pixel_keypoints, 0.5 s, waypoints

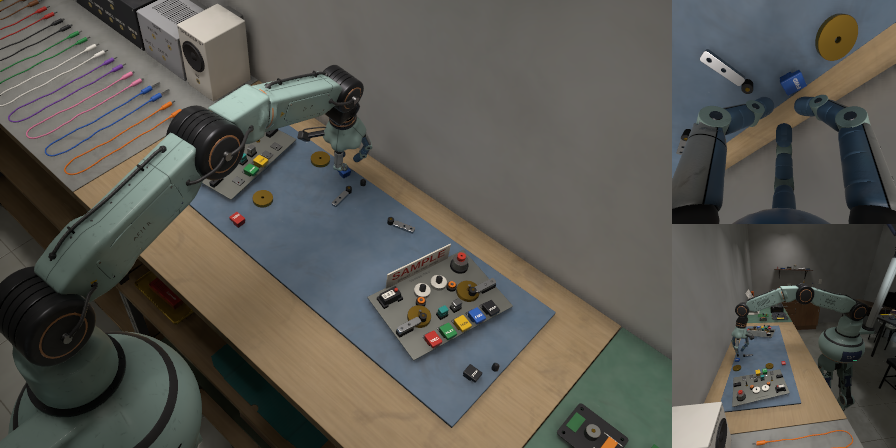R 27 -152 1621, 8 48 87, 36 -83 42, 25, tips 0 -20 147, 18 10 146, -18 10 147. Base. Camera 2085, 2 -64 -77

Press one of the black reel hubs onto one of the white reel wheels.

R521367502529425499523403502t500500500i500500500m500500500 B500500500
